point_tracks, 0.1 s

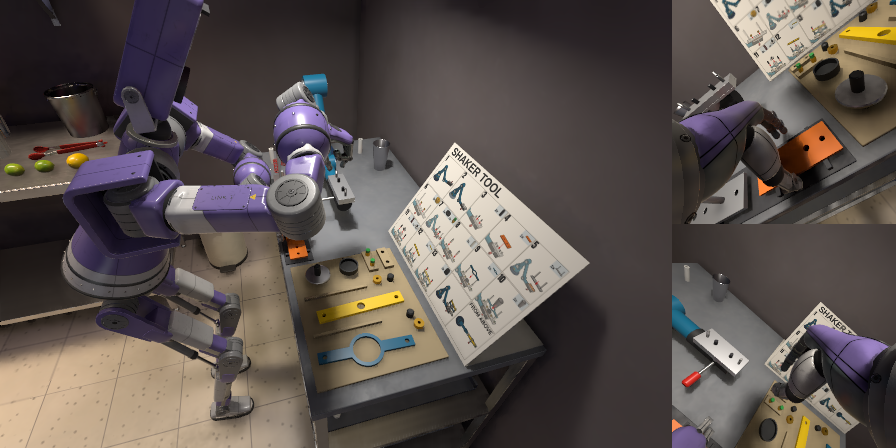R 1 -163 935, 1 76 65, 91 -28 31, 11, tips 15 29 124, 15 65 125, 6 43 74, -10 40 66. L -134 39 1105, 0 76 66, -97 16 -18, 72, tips 15 -3 125, 24 -90 125, 7 -90 125, -10 -40 66. Base. Camera 796, -1 -76 -65
0: (334.9, 122.4, 0.857)
1: (330.2, 165.1, 0.931)
2: (340.3, 162.6, 0.940)
3: (0.015, 0.029, 0.124)
4: (0.015, 0.065, 0.125)
5: (0.006, 0.043, 0.074)
6: (-0.010, 0.040, 0.066)
10: (290.7, 205.9, 1.026)
11: (279.9, 237.4, 1.096)
12: (307.9, 232.6, 1.113)
13: (0.015, -0.003, 0.125)
14: (0.024, -0.090, 0.125)
15: (0.007, -0.090, 0.125)
16: (-0.010, -0.040, 0.066)
base: (0.000, 0.000, 0.000)

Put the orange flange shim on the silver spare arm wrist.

0: (334.9, 122.4, 0.857)
1: (330.1, 165.1, 0.931)
2: (340.3, 162.6, 0.940)
3: (0.015, 0.028, 0.124)
10: (291.2, 210.0, 1.037)
11: (280.5, 240.9, 1.107)
12: (308.2, 236.2, 1.123)
14: (0.024, -0.091, 0.125)
